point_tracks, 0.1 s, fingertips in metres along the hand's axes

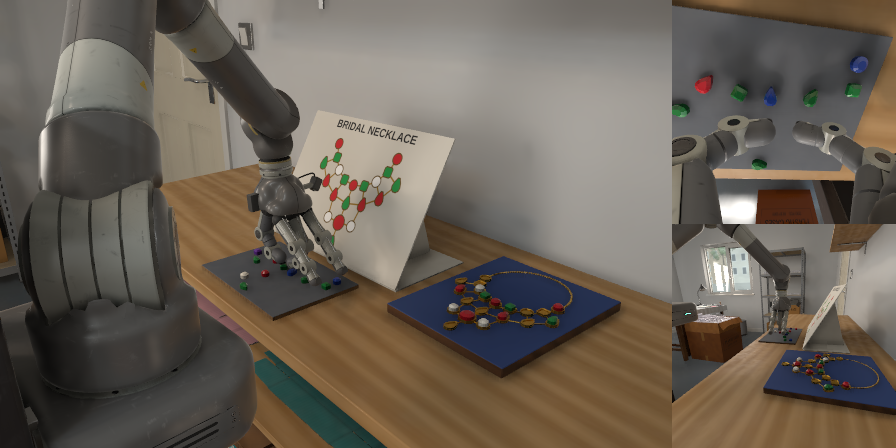R -93 76 1148, 8 95 31, 65 18 -74, 15, tips 0 -20 158, 30 124 157, 0 18 160, -30 124 157. Camera 1324, -3 -93 -36
0: (279.0, 202.4, 1.111)
1: (280.6, 260.6, 1.161)
2: (291.5, 264.8, 1.135)
3 thumb: (0.000, -0.020, 0.158)
4 index: (0.030, 0.124, 0.157)
5 middle: (0.000, 0.018, 0.160)
6 ring: (-0.030, 0.124, 0.157)

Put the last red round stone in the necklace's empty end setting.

0: (261.1, 201.4, 1.126)
1: (263.2, 258.8, 1.176)
2: (273.8, 263.1, 1.150)
3 thumb: (0.000, -0.021, 0.158)
4 index: (0.030, 0.125, 0.157)
5 middle: (0.000, 0.019, 0.160)
